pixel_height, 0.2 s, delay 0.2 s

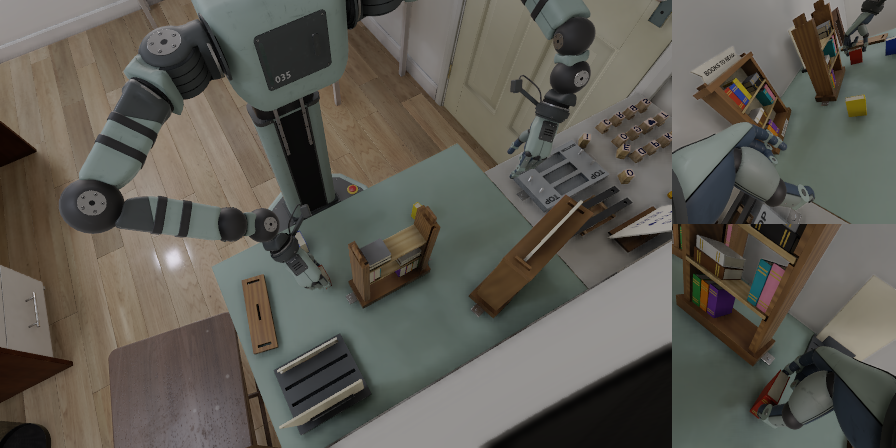R -107 843 301, 27 95 14, 49 -1 -87, 26, tips 13 12 104, 13 65 105, 5 37 63, -8 34 55. L 343 748 527, -30 95 4, 13 0 99, 37, tips 13 -5 105, 13 -74 106, 5 -36 62, -8 -34 55. Base. Camera 891, -8 89 46, 100 9 0

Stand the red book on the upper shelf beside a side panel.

R321274048500500500483t501510498i501490498m500500497r500500498 L512161143500500500499t500500500m500500500r500500500 B500500500
